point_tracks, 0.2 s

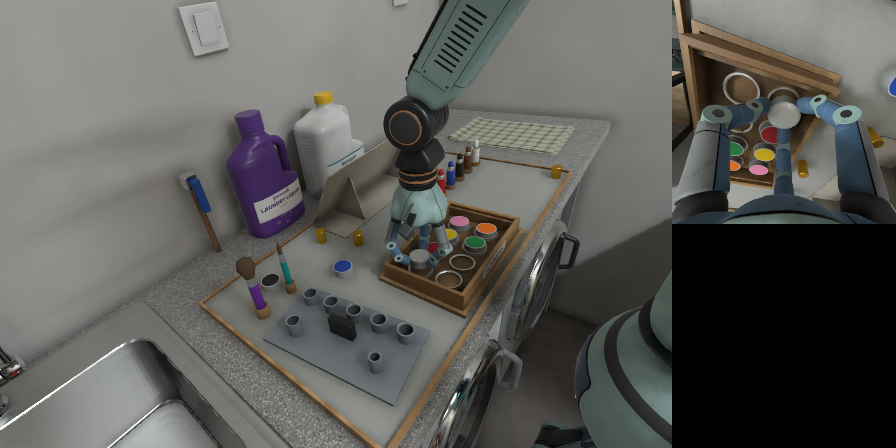R 153 57 638, 15 83 54, -60 -36 71, 33, tips 0 -25 146, 22 13 146, -21 11 146. Base. Camera 475, -15 -82 -55
0: (417.4, 197.4, 0.573)
1: (430.4, 260.6, 0.619)
2: (408.1, 248.3, 0.657)
3: (0.000, -0.025, 0.146)
4: (0.022, 0.013, 0.146)
5: (-0.021, 0.011, 0.146)
base: (0.000, 0.000, 0.000)

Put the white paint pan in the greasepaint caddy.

0: (416.7, 197.3, 0.573)
1: (426.9, 258.6, 0.624)
2: (410.8, 249.8, 0.651)
3: (0.000, -0.018, 0.143)
4: (0.012, 0.007, 0.142)
5: (-0.011, 0.005, 0.141)
